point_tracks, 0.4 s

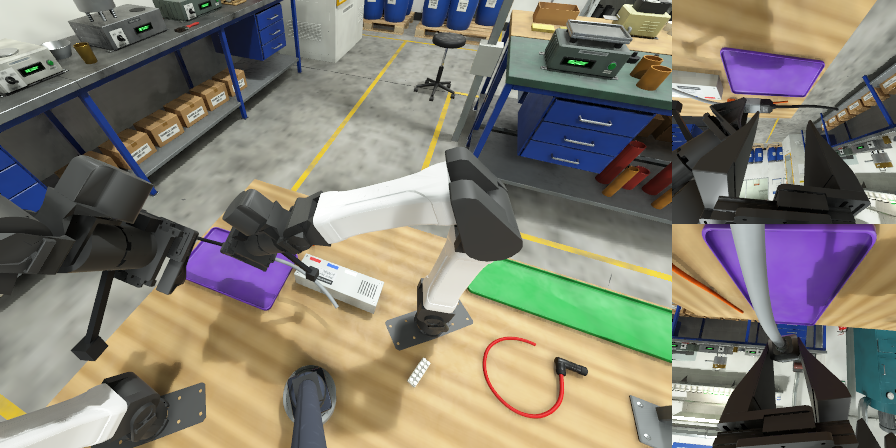R -181 68 623, -66 15 73, -26 87 -42, 34. L -295 85 467, 0 12 99, -93 -37 4, 62. Camera 640, 0 -63 -77
0: (283.3, 248.4, 0.535)
1: (260.1, 242.3, 0.634)
2: (251.2, 264.1, 0.611)
10: (103.6, 278.7, 0.348)
11: (141.4, 263.7, 0.469)
12: (184.3, 281.6, 0.465)

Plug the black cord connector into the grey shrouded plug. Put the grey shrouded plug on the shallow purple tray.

0: (265.5, 254.3, 0.576)
1: (253.8, 252.6, 0.684)
2: (242.1, 266.4, 0.661)
10: (96.5, 271.2, 0.364)
11: (139.5, 272.4, 0.485)
12: (180.5, 282.9, 0.473)
